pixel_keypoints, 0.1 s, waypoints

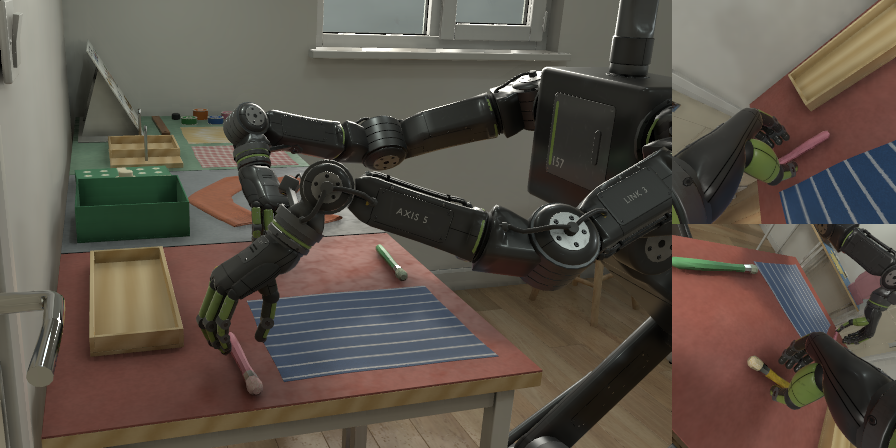R -121 39 1287, -17 96 22, 59 28 -76, 35, tips 15 22 125, 21 72 126, 4 72 125, -12 73 122, -28 75 109. L -122 142 945, -4 95 32, 94 -7 33, 35, tips 15 -22 124, 21 -72 126, 4 -72 125, -12 -72 122, -28 -75 109. Base. Camera 476, 4 -95 -31

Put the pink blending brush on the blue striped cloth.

R440449502422541501438554504t500500500i500499500m500500500r500500500l500500500 L405555506424680505385688506t500500500m500500500r500500500l500500500 B500499500
